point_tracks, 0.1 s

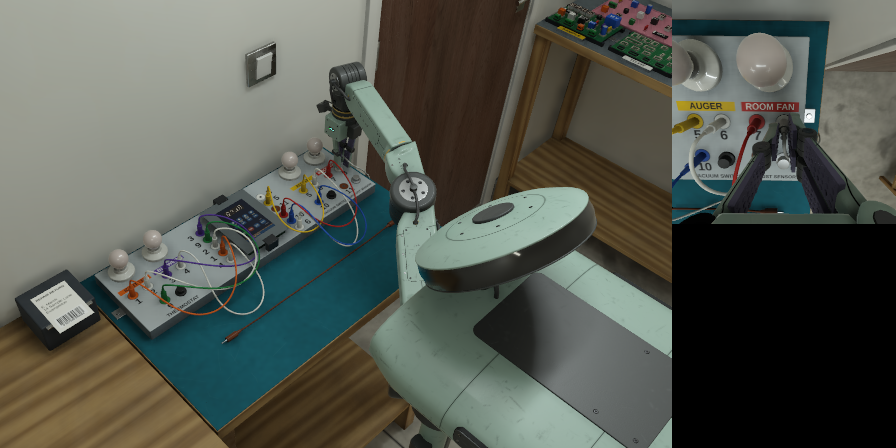R 12 -163 1859, -6 70 71, 70 -47 53, 11. Base. Camera 2112, 5 -71 -70
0: (343.0, 121.2, 1.774)
1: (335.3, 161.4, 1.851)
2: (343.8, 156.3, 1.868)
base: (0.000, 0.000, 0.000)

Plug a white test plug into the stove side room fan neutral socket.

0: (343.6, 117.0, 1.763)
1: (336.9, 156.7, 1.843)
2: (343.0, 153.0, 1.855)
